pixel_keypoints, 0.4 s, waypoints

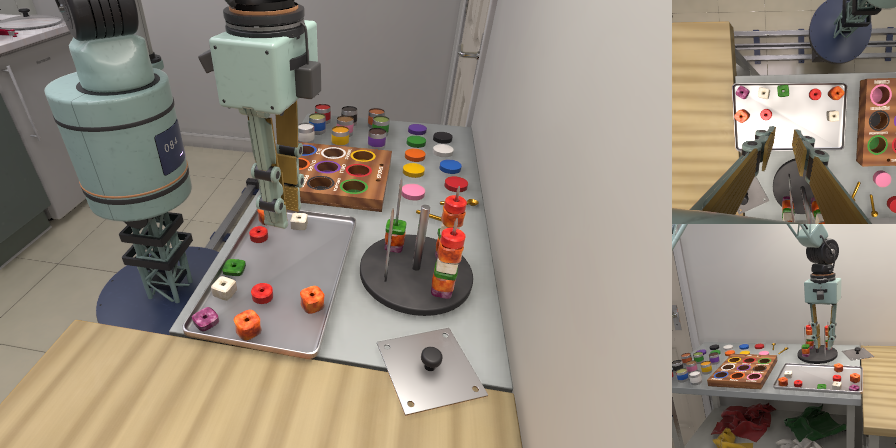R -79 -30 633, 0 80 60, 34 -56 75, 35. Camera 1365, 1 -81 -59

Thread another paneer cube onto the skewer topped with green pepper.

R383423515382547509406511515
